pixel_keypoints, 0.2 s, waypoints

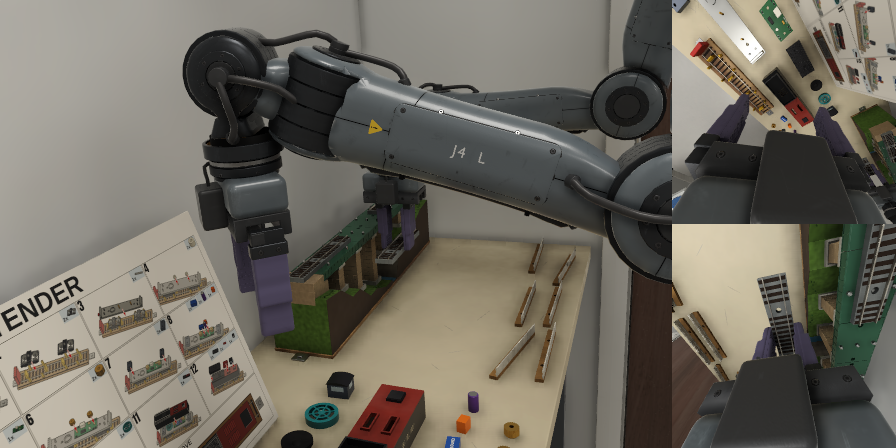R 106 29 1135, 9 95 31, -91 -4 41, 29. L -68 69 622, 9 95 31, -31 -27 91, 94. Base. Camera 516, -9 -95 -31

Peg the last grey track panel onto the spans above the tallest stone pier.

R536394535551494536531492532 L411423500
